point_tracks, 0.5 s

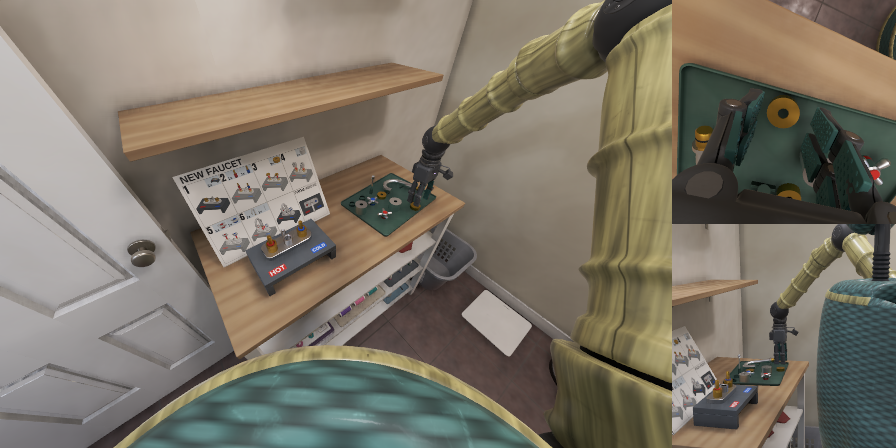R 325 -106 878, 1 71 71, -76 47 -46, 52. Base. Head 3 46. Camera 616, 0 -70 -72
0: (426.3, 169.0, 0.794)
1: (423.1, 192.2, 0.895)
2: (412.3, 199.7, 0.862)
base: (0.000, 0.000, 0.000)
head: (0.051, 0.798)

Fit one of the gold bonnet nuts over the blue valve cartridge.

0: (423.4, 176.1, 0.816)
1: (420.6, 197.9, 0.917)
2: (409.9, 205.4, 0.885)
